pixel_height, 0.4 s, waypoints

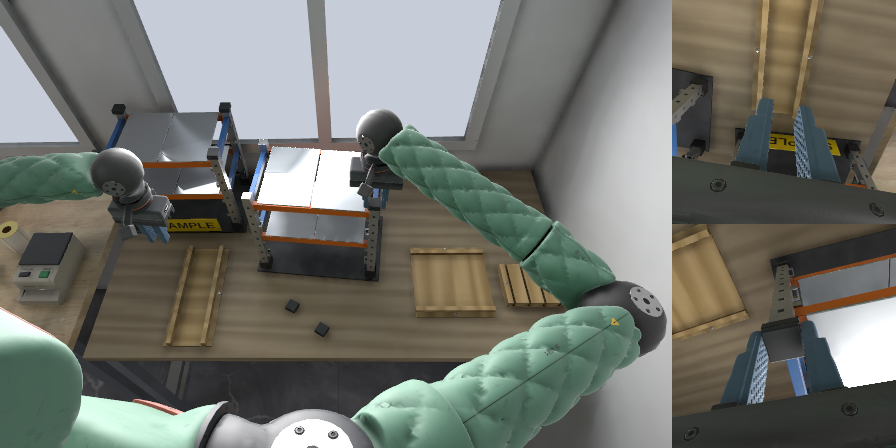R 64 782 631, 0 100 0, -99 0 11, 28. L -418 794 555, 0 100 0, -99 0 12, 19. Base. Camera 1107, -2 81 59, 100 3 0

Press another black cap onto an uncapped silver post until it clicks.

R373203320500500500472 L157236313500500500500 B500500500
